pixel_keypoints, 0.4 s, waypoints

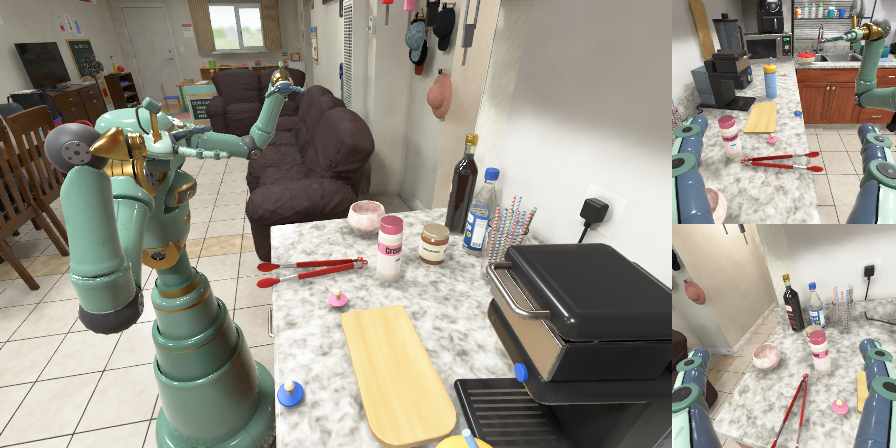R -189 -129 515, 84 -19 51, 51 58 -63, 83, tips 0 -50 96, 0 49 97. L -136 -354 891, 20 55 -81, -98 18 -12, 83, tips 0 50 96, 0 -49 97. Camera 527, -2 -86 -50

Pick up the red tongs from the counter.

R385428620442420623458482656 L446291500430308500468301500
